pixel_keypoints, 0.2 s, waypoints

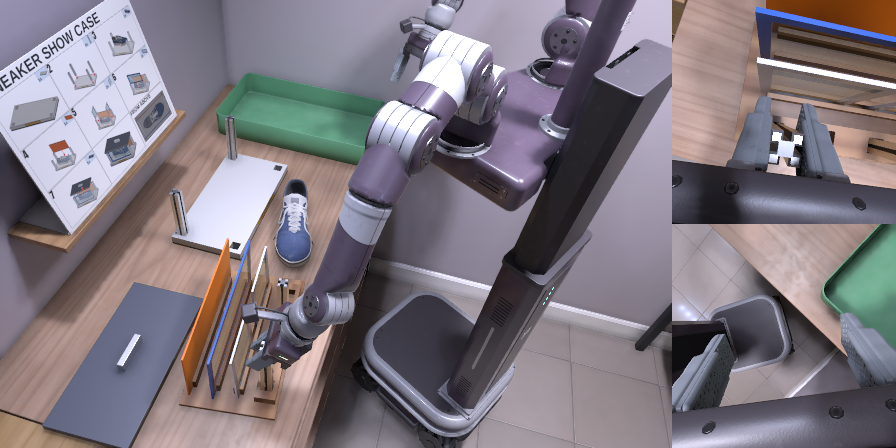R 190 -360 1366, -36 84 41, -61 -55 57, 94. L -141 238 953, -58 52 63, 13 -71 70, 24. Base. Camera 993, 7 -70 -71

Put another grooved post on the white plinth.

R592225500 L459635485425668478423683496 B500500500
